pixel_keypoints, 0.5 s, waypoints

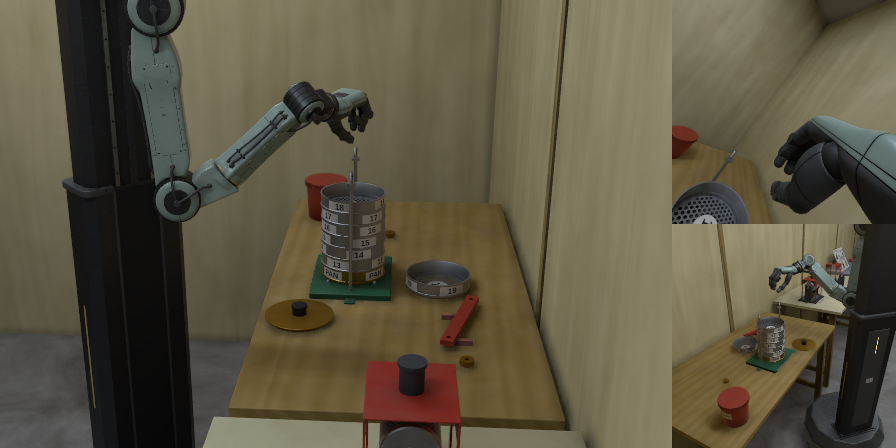R 41 -222 2204, 30 60 74, 46 -77 44, 20, tips 19 37 148, 31 75 150, 8 76 149, -13 48 80. Base. Camera 985, 0 -94 -35

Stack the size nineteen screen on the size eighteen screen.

R537415524549475521560453520t500499500i500501500m500500500r500500499 B500500500
